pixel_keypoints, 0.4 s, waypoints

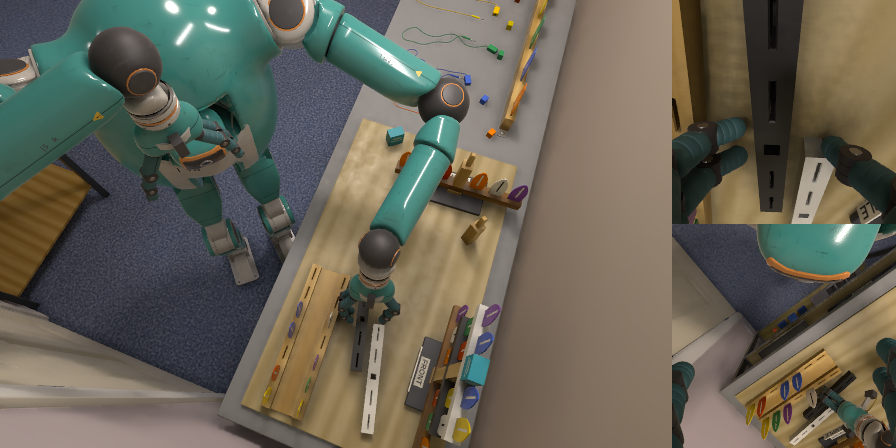R -225 -87 688, 1 37 93, 82 -53 21, 126, tips 0 -75 146, 12 74 147, -12 74 147. L 66 199 943, -4 66 75, 99 13 -6, 53, tips 0 35 145, 12 -35 146, -12 -34 146. Base. Camera 985, -1 -37 -93

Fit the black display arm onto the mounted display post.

R329351500316453500398383499 L534591504544639504515633504t500496500i500503500m500504500 B500500500
